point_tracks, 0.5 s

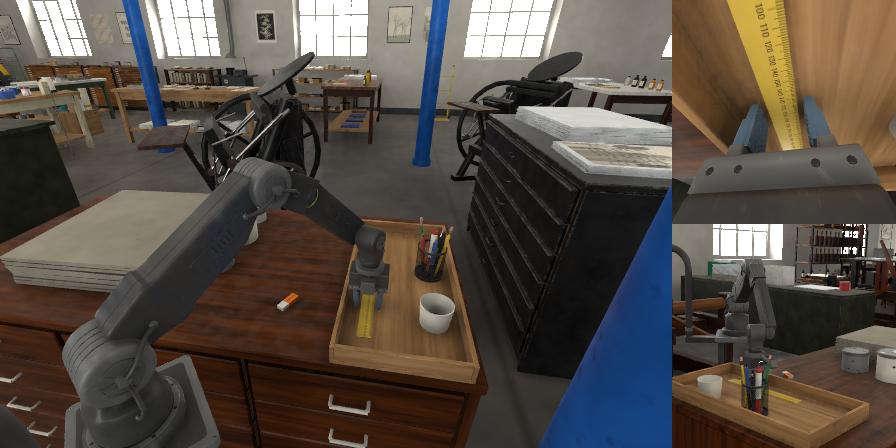R 83 199 854, 0 88 47, 99 8 -15, 46. Camera 1415, 0 -89 -46
0: (369.2, 261.0, 0.798)
1: (354.4, 297.9, 0.859)
2: (379.8, 300.8, 0.849)

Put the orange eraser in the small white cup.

0: (367.7, 246.9, 0.784)
1: (352.6, 285.7, 0.844)
2: (378.4, 288.7, 0.833)
